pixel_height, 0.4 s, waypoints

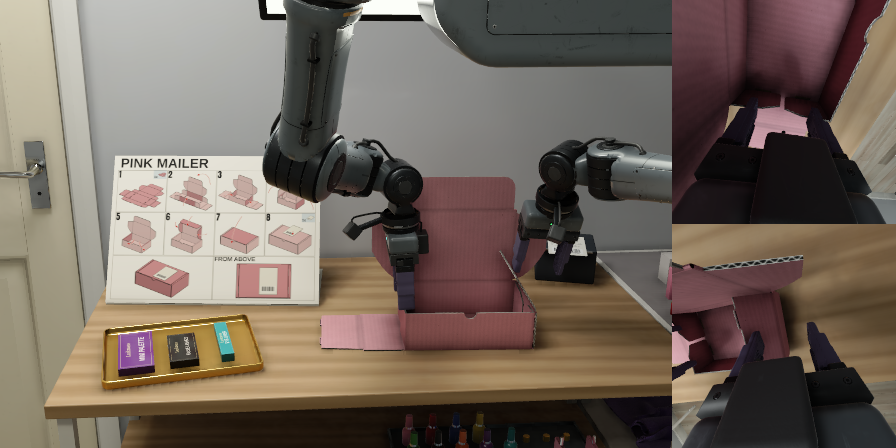R 358 523 1330, -7 95 31, 100 8 1, 63. L 121 577 1324, 7 100 1, 2 0 -100, 71. Base. Camera 655, 0 32 95, 100 0 0

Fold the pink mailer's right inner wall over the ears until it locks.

R516287085517501493501 L403297072500500500501 B500500500
